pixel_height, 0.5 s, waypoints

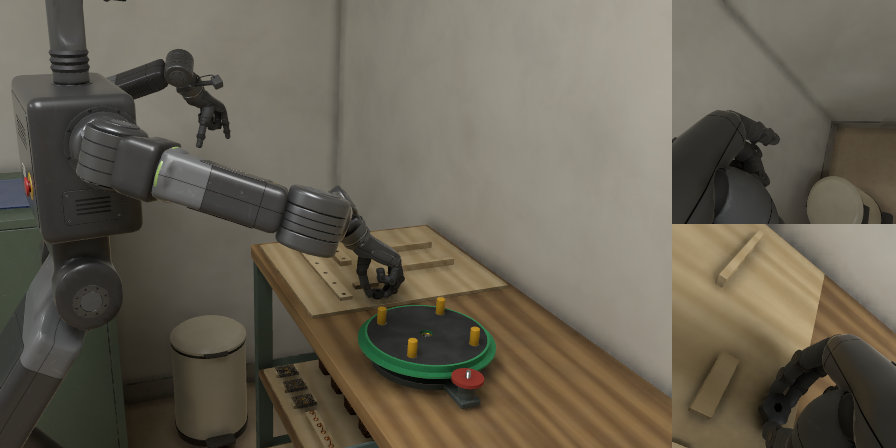R 104 641 1333, 0 100 0, 96 0 29, 21, tips 15 30 124, 24 67 125, 6 64 125, -10 40 62, -21 40 56. L -312 447 1828, 0 100 0, -49 0 -87, 72, tips 15 12 123, 16 -106 124, 6 -44 74, -10 -40 66, -21 -39 59. Base. Camera 668, 1 35 94, 100 -3 0

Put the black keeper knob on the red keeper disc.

R379270073500500500485t501511497i499493498m500495498r500501495l500501497 L213138221t500500501i499499500m500500500r500500500l500500500 B500500500
